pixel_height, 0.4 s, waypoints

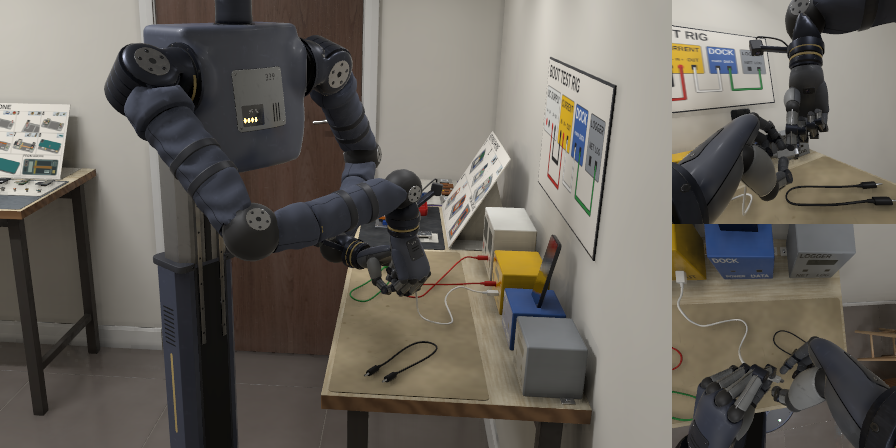R 127 556 1346, -36 77 53, 59 63 -51, 11, tips 15 29 124, 15 66 126, 6 43 74, -10 40 66, -22 39 60. L 138 570 1357, 36 54 -76, -70 69 17, 2, tips 15 -34 106, 19 -57 108, 7 -45 63, -10 -43 56, -22 -42 51. Base. Camera 685, 0 30 95, 100 -1 0

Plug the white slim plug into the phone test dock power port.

R408277165497492493499t500499500i500500500m500500500r500500500l500500500 L407289110505483507498t501493497i502509495m500500500r500500500l500500500 B500500500
